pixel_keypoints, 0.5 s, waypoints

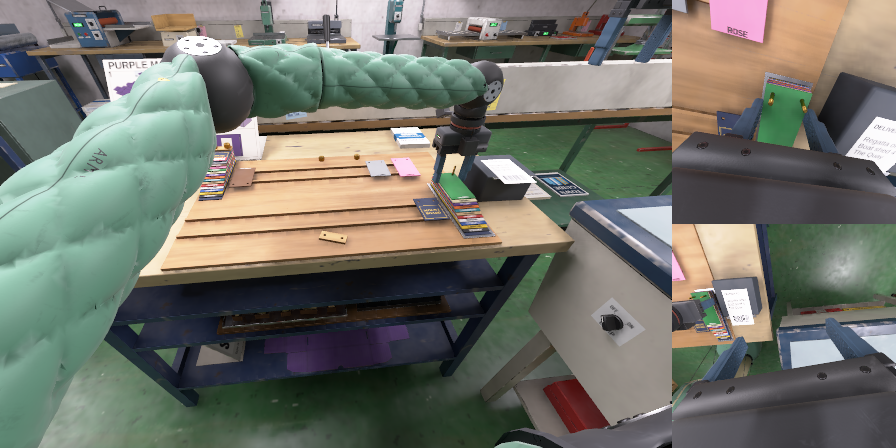R 562 -329 518, 0 76 65, 97 -16 18, 110. L 288 -121 669, 1 76 65, 99 -7 8, 57. Camera 399, -1 -76 -65

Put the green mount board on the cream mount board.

R833133500757252500808247500 L626359501629427501594430500
